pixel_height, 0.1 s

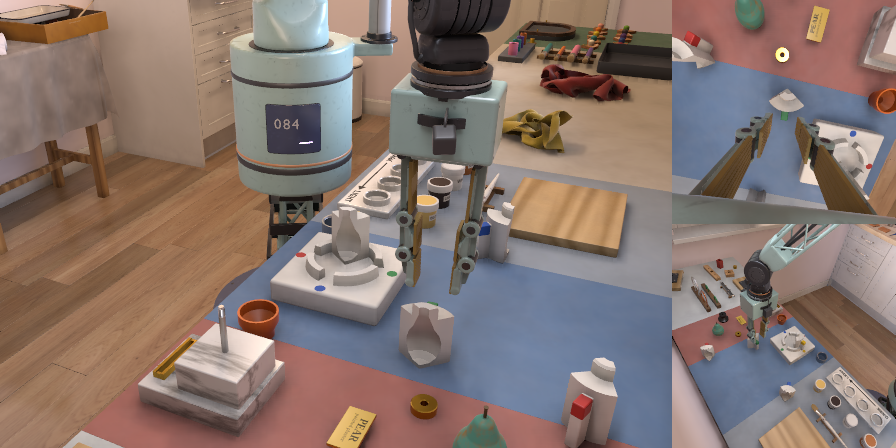R 128 442 728, 0 100 0, -94 0 34, 44. Base. Camera 558, 0 46 89, 100 0 0

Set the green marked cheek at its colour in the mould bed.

R433286087500500500500 B500500500
